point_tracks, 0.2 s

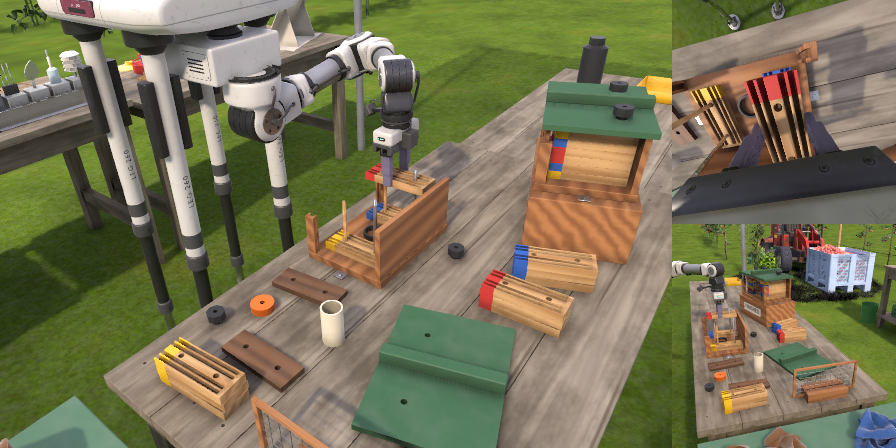R 135 -110 1165, 5 85 53, 63 -44 64, 55. Base. Camera 672, -5 -85 -53
0: (395.5, 123.5, 1.101)
1: (385.5, 180.7, 1.141)
2: (404.0, 167.9, 1.189)
base: (0.000, 0.000, 0.000)

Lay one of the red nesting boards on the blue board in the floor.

0: (395.1, 136.4, 1.116)
1: (386.7, 191.4, 1.159)
2: (402.3, 180.3, 1.200)
